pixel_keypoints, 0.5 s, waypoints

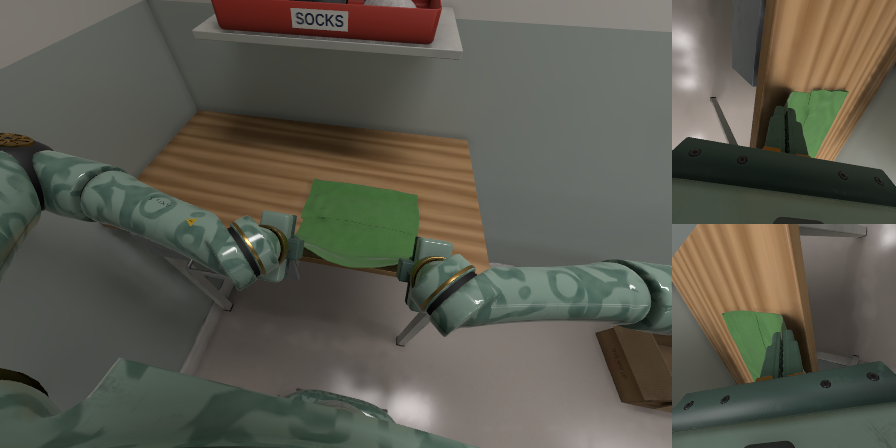R 154 77 497, 10 -1 99, -16 99 3, 2. L -91 37 526, 12 1 99, 16 -99 -1, 2. Base. Head 11 54. Camera 1301, 0 -58 -81

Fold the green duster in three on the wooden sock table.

R604511466585507477583528471 L439468475460475483457496477 B500500500
